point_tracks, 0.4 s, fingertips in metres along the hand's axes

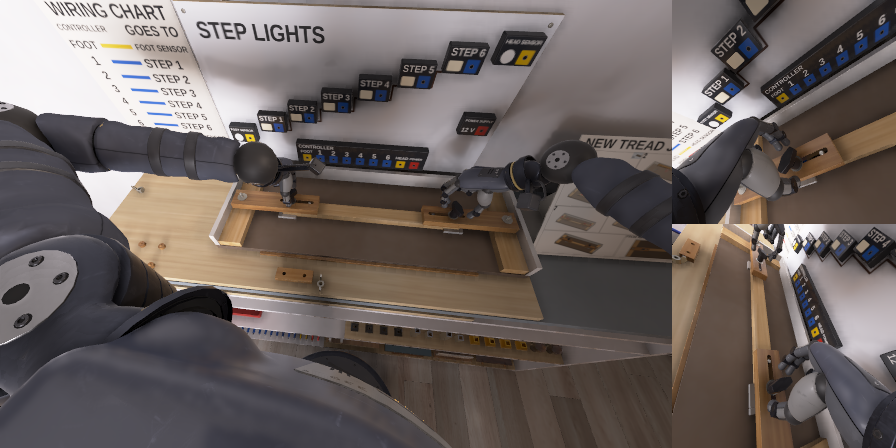R 305 -40 616, 0 56 83, -78 -52 35, 48, tips 15 16 125, 24 78 126, 6 78 126, -10 40 66, -21 39 59. L -121 -81 643, 1 56 83, 2 83 -56, 47, tips 15 -16 125, 24 -78 126, 7 -78 125, -10 -40 66, -21 -39 60. Base. Head 26 56. Camera 1469, 0 -56 -83
0: (481.1, 171.3, 0.517)
1: (471.0, 213.6, 0.604)
2: (445.1, 200.2, 0.628)
3 thumb: (0.015, 0.016, 0.125)
4 index: (0.024, 0.078, 0.126)
5 middle: (0.006, 0.078, 0.126)
6 ring: (-0.010, 0.040, 0.066)
7 little: (-0.021, 0.039, 0.059)
10: (279.2, 155.6, 0.543)
11: (287.2, 202.0, 0.624)
12: (289.3, 182.2, 0.661)
13 thumb: (0.015, -0.016, 0.125)
14 index: (0.024, -0.078, 0.126)
15 middle: (0.007, -0.078, 0.125)
16 ring: (-0.010, -0.040, 0.066)
17 little: (-0.021, -0.039, 0.060)
base: (0.000, 0.000, 0.000)
head: (0.455, 0.977)

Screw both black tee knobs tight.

0: (480.6, 171.7, 0.518)
1: (467.0, 206.2, 0.619)
2: (447.6, 207.6, 0.616)
3 thumb: (0.015, 0.024, 0.125)
4 index: (0.024, 0.067, 0.126)
5 middle: (0.006, 0.067, 0.126)
6 ring: (-0.010, 0.040, 0.065)
10: (279.5, 155.9, 0.545)
11: (294.3, 197.5, 0.634)
12: (282.1, 187.0, 0.654)
13 thumb: (0.015, -0.024, 0.125)
14 index: (0.024, -0.067, 0.126)
15 middle: (0.006, -0.070, 0.125)
16 ring: (-0.010, -0.040, 0.065)
17 little: (-0.021, -0.040, 0.059)
head: (0.452, 0.978)
